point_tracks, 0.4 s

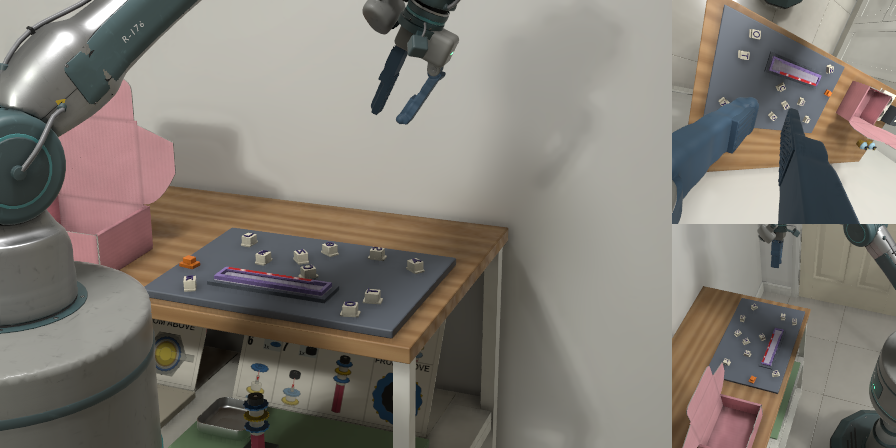R 72 -180 1695, -38 81 44, -86 -48 14, 28. Base. Camera 739, -2 -94 -34
0: (414.1, 36.5, 1.641)
1: (395.3, 113.0, 1.691)
2: (368.3, 98.5, 1.698)
base: (0.000, 0.000, 0.000)

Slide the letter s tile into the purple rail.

0: (438.0, 36.9, 1.646)
1: (417.0, 112.6, 1.697)
2: (390.4, 97.4, 1.704)
